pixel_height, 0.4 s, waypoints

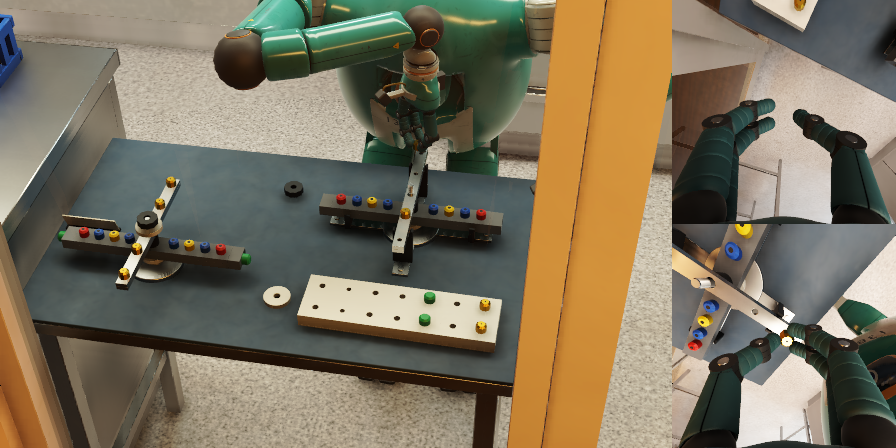R 104 1184 1549, -1 100 1, -45 -1 90, 7, tips 0 -12 145, 12 12 147, -12 13 146. L 328 1152 1235, -1 100 -3, -16 3 99, 19, tips 0 19 145, 12 -17 147, -12 -17 146. Base. Camera 1303, -2 66 75, 100 4 0

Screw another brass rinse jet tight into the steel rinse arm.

R421139111501487500493t500510496i500492497m500492497 L575243151500500500501t500500500i500500500m500500500 B500500500
